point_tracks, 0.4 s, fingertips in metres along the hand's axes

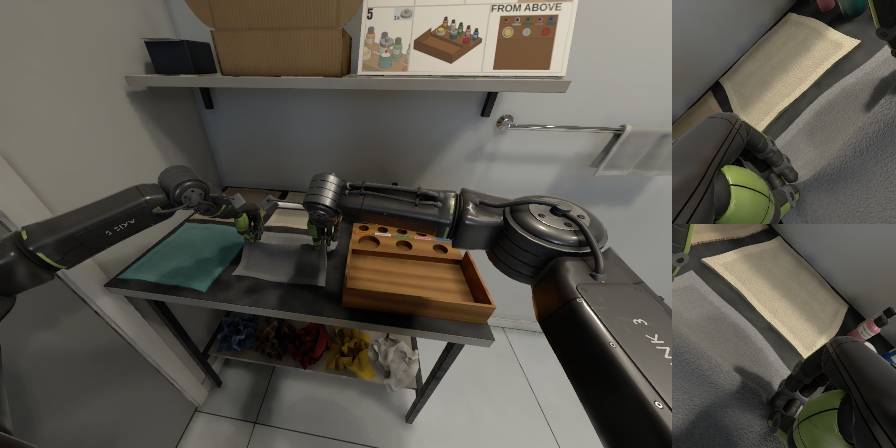R -48 52 579, -5 81 58, -6 -58 81, 1, tips 15 41 123, 19 58 125, 4 57 125, -12 52 122, -28 54 109. L -220 38 598, 4 82 57, -35 55 -76, 0, tips 16 -43 122, 20 -59 125, 4 -57 124, -12 -52 121, -28 -54 109. Base. Head 8 35. Camera 445, 0 -81 -58
0: (316.4, 203.1, 0.510)
1: (316.5, 246.0, 0.571)
2: (316.6, 240.6, 0.588)
3 thumb: (0.015, 0.041, 0.123)
4 index: (0.019, 0.058, 0.125)
5 middle: (0.004, 0.057, 0.125)
6 ring: (-0.012, 0.052, 0.122)
7 little: (-0.028, 0.054, 0.109)
10: (239.8, 197.6, 0.530)
11: (250.3, 239.7, 0.591)
12: (255.0, 235.2, 0.606)
13 thumb: (0.016, -0.043, 0.122)
14 index: (0.020, -0.059, 0.125)
15 middle: (0.004, -0.057, 0.124)
16 ring: (-0.012, -0.052, 0.121)
17 little: (-0.028, -0.054, 0.109)
base: (0.000, 0.000, 0.000)
head: (0.140, 0.618)

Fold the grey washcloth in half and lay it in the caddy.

0: (315.2, 188.9, 0.483)
1: (315.4, 235.4, 0.544)
2: (315.5, 230.4, 0.561)
3 thumb: (0.019, 0.066, 0.110)
4 index: (0.020, 0.040, 0.118)
5 middle: (0.004, 0.049, 0.121)
6 ring: (-0.012, 0.051, 0.122)
7 little: (-0.027, 0.054, 0.109)
10: (234.3, 183.5, 0.503)
11: (245.9, 229.1, 0.564)
12: (250.9, 224.7, 0.579)
13 thumb: (0.018, -0.067, 0.110)
14 index: (0.020, -0.042, 0.119)
15 middle: (0.005, -0.050, 0.121)
16 ring: (-0.012, -0.053, 0.121)
17 little: (-0.028, -0.054, 0.110)
head: (0.140, 0.621)
